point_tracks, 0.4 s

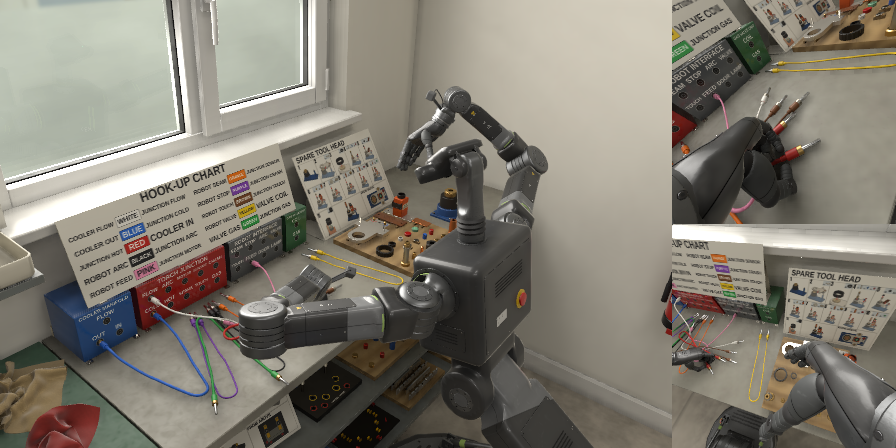R 239 -179 1716, -16 97 -16, -71 0 70, 96, tips 15 -12 123, 21 106 124, 4 106 125, -13 107 122, -28 104 102. L -38 253 1606, 19 83 53, 34 45 -83, 9, tips 18 -30 106, 18 -64 108, 6 -44 74, -10 -40 66, -21 -39 60. Base. Camera 974, 2 -88 -47
0: (420.5, 124.9, 1.735)
1: (431.0, 161.6, 1.675)
2: (399.6, 164.2, 1.757)
3: (0.015, -0.012, 0.123)
4: (0.021, 0.106, 0.124)
5: (0.004, 0.106, 0.125)
6: (-0.013, 0.107, 0.122)
7: (-0.028, 0.104, 0.102)
10: (312.0, 280.1, 1.542)
11: (322.9, 316.4, 1.594)
12: (319.6, 310.4, 1.618)
13: (0.018, -0.030, 0.106)
14: (0.018, -0.064, 0.108)
15: (0.006, -0.044, 0.074)
16: (-0.010, -0.040, 0.066)
17: (-0.021, -0.039, 0.060)
base: (0.000, 0.000, 0.000)

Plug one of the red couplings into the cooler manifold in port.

0: (420.5, 124.9, 1.735)
1: (431.0, 161.6, 1.675)
2: (399.6, 164.3, 1.757)
10: (312.1, 279.3, 1.541)
11: (322.6, 315.0, 1.594)
12: (320.0, 310.2, 1.614)
13: (0.018, -0.034, 0.106)
14: (0.019, -0.059, 0.108)
15: (0.006, -0.044, 0.075)
